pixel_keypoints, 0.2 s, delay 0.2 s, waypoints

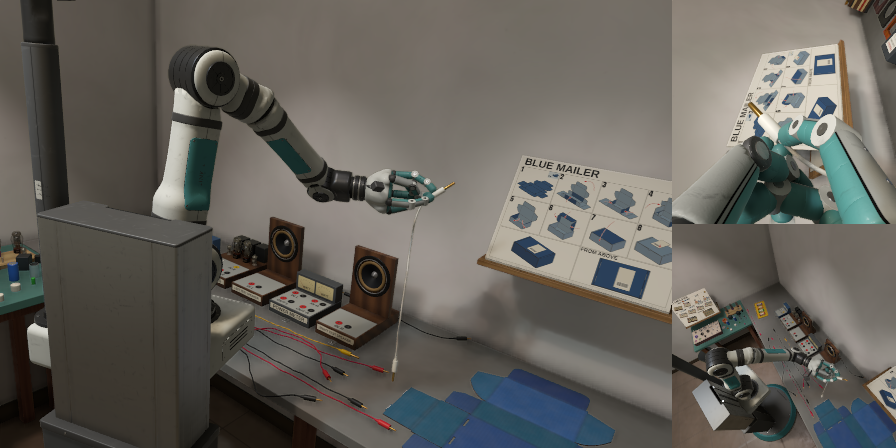R 218 -65 1185, 99 12 -12, 2 60 80, 18, tips 0 21 113, 8 -5 143, -15 -15 87, -6 5 142, -16 -5 147. Base. Camera 787, 9 -95 -30

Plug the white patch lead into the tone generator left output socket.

R538440501590437498588457503t500507487i489506492m503499507r509492492l500500500 B500500500
